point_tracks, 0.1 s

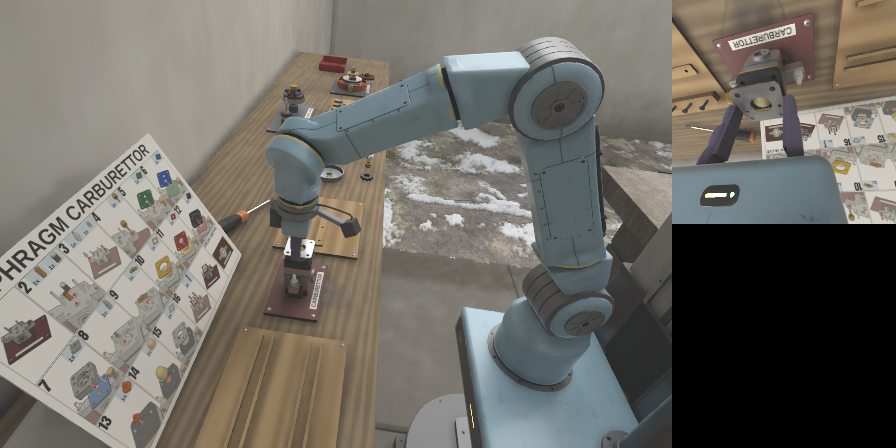R -69 49 685, -9 79 60, -12 59 -80, 50. Camera 579, 8 -79 -60
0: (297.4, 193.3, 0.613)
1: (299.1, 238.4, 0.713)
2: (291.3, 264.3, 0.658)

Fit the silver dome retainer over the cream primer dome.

0: (297.4, 195.5, 0.615)
1: (298.9, 240.6, 0.714)
2: (291.4, 265.4, 0.661)
